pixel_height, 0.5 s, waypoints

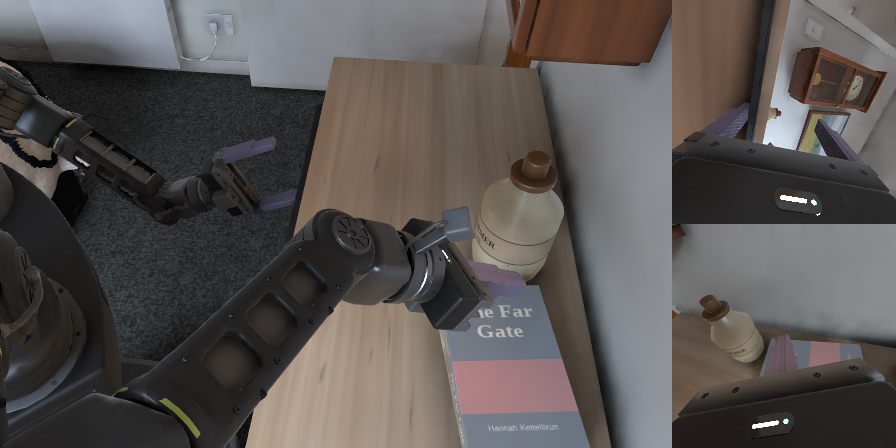R 193 541 400, 78 55 29, 35 0 -94, 0. L -93 692 759, 89 -43 -11, -43 -90 5, 110. Camera 944, -1 74 67, 100 1 0

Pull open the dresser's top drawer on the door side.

R528278388499502503501 L237161261499500497500
